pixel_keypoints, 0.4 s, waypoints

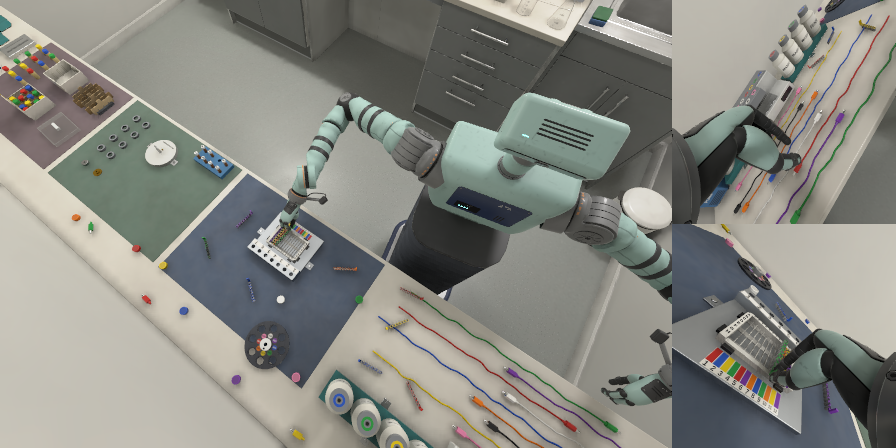R -162 11 1054, -9 52 85, -65 62 -45, 0, tips 13 33 105, 14 45 106, 5 37 56. L 649 386 712, 2 38 92, 81 -55 21, 8, tips 13 -24 105, 13 -54 105, 6 -36 62. Base. Camera 1012, -2 -38 -92

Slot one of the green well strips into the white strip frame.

R446483489454501497450508500t500507497i501492497m500500500 L820751500775734501766749499t500501500i500499500m500500500 B500500500
